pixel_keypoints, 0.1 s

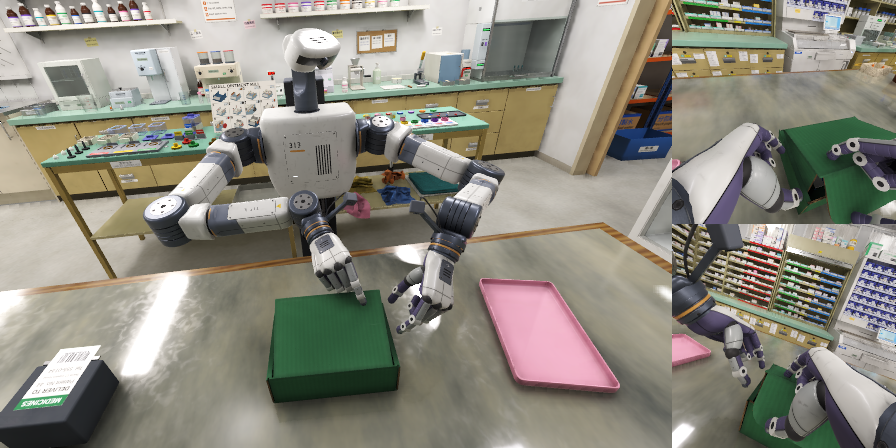R 48 139 624, 49 86 12, 8 9 -99, 44, tips 13 5 124, 13 82 125, 6 45 64, -10 43 57, -22 42 51. L 120 171 597, -60 68 42, -7 -57 82, 36, tips 15 -12 125, 14 -82 126, 6 -44 74, -10 -41 66, -21 -39 60. Base. Camera 569, -5 -84 -53

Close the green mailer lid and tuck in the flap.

R496536469520596497525616521t505542491i506460489m500500500r500500500l500500500 L610571493560608498568647489t500500500i500500500m500500500r500500500l500500500 B500500500
